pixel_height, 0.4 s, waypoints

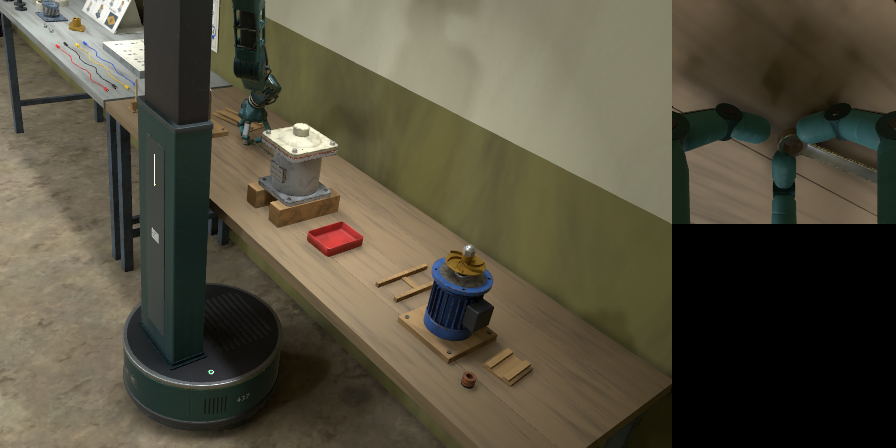R -170 980 2149, 0 100 0, 70 0 -71, 23, tips 0 -20 136, 17 10 136, -17 10 136. Base. Camera 986, 7 51 86, 99 -13 0

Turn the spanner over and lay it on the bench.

R250139019500500500498t500500500i499499499m501499499 B500500500
